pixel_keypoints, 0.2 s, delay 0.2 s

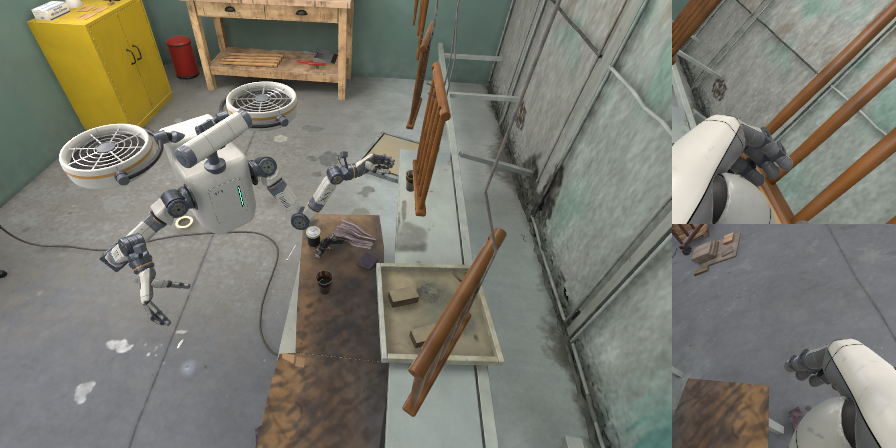R -484 242 1128, 79 49 36, -32 84 -43, 96, tips 15 -12 123, 21 106 124, 4 106 125, -13 107 122, -28 104 102. L 214 -230 1491, 95 27 -18, -32 75 -57, 47, tips 15 -16 124, 21 -78 125, 4 -78 125, -13 -78 121, -27 -80 109. Camera 1768, 0 -70 -71

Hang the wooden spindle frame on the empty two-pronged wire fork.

done
